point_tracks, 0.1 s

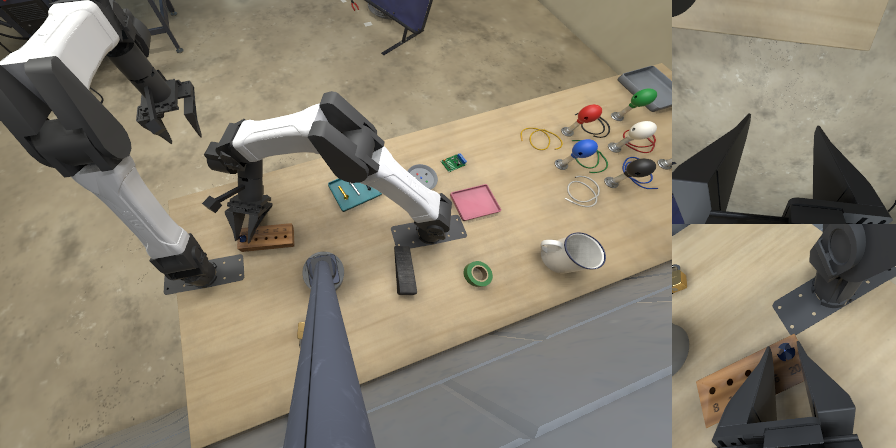R -230 33 594, -14 90 41, -98 -17 5, 30. L -393 -227 620, 5 36 93, -97 23 -3, 75. Camera 619, 0 -36 -93
0: (240.7, 190.0, 0.544)
1: (251.7, 238.2, 0.593)
2: (232.2, 234.6, 0.595)
10: (146.5, 95.4, 0.508)
11: (164.5, 139.3, 0.618)
12: (201.1, 131.3, 0.622)

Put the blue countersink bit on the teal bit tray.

0: (240.6, 189.9, 0.544)
1: (247.4, 237.4, 0.593)
2: (236.2, 235.3, 0.595)
